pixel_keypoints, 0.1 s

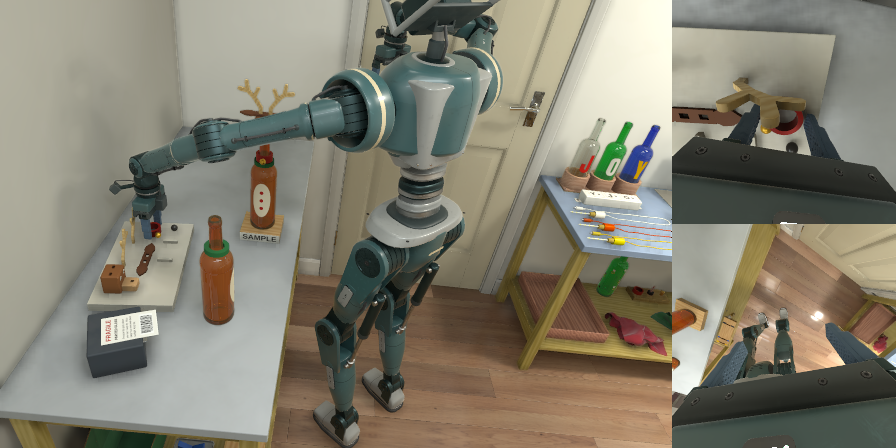R 161 -439 1527, -11 81 58, 75 -32 58, 110. L -529 12 1403, -11 81 58, 11 -57 81, 59. Base. Camera 926, 11 -81 -58

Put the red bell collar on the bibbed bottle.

L313452499322494497312516502 B500500500
